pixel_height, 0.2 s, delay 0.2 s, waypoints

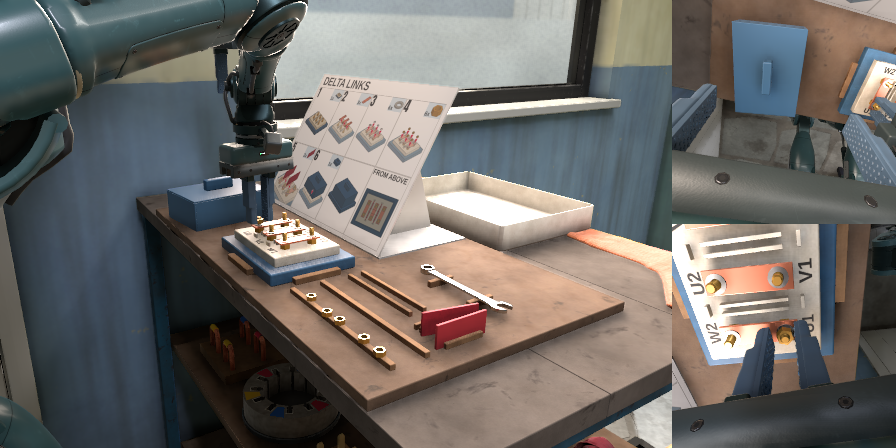R -125 276 899, 1 100 0, -79 1 -62, 19. L -190 90 1097, 0 100 0, 53 0 -85, 110. Base. Camera 355, 0 31 95, 100 0 0

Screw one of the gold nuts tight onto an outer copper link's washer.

R258214078499417500500 L234088266 B500500500
